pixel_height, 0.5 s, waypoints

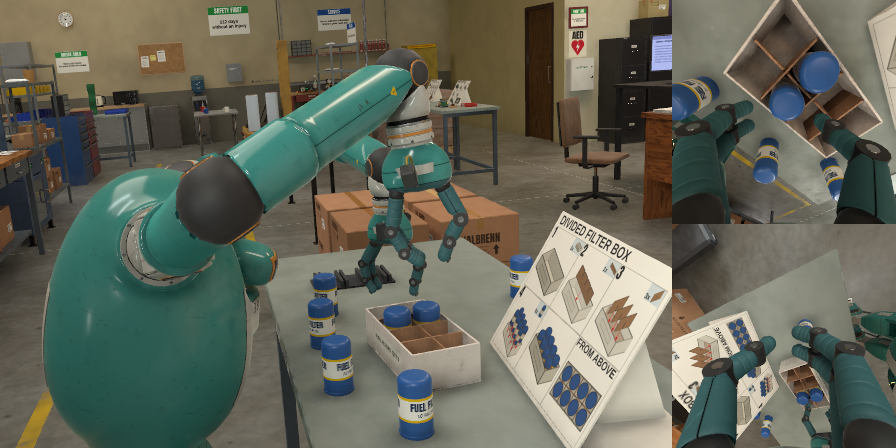R 109 256 892, 12 99 -4, -98 13 17, 17, tips 0 -18 145, 12 16 146, -12 16 146. L 83 428 1277, 1 100 -1, 84 -2 -54, 67, tips 0 42 145, 12 -41 146, -12 -41 146. Base. Camera 576, -2 23 97, 100 7 0

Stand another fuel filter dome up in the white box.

R429252320500500500501t500500500i500500500 L365256185500501500503t500502500i500498500m500498500 B500500500
